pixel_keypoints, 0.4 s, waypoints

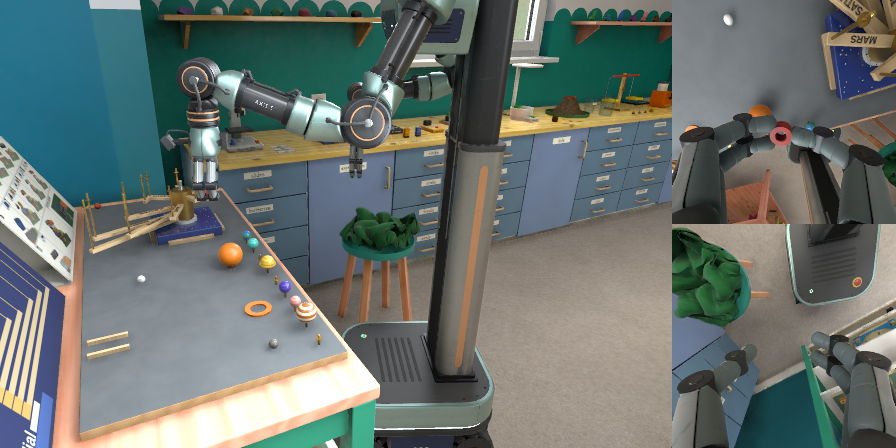R 67 -178 1524, -1 91 42, -10 42 -90, 60, tips 0 -39 146, 12 38 146, -12 38 146. L -254 -54 957, -1 92 39, -8 -39 92, 13, tips 0 15 128, 12 -15 130, -12 -16 130. Base. Camera 477, 1 -92 -39

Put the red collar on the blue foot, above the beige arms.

R520362500520410503519424497t500500500i500501500m500501500 L340337618348415606345418620t500493497i500507497m500508496 B500500500
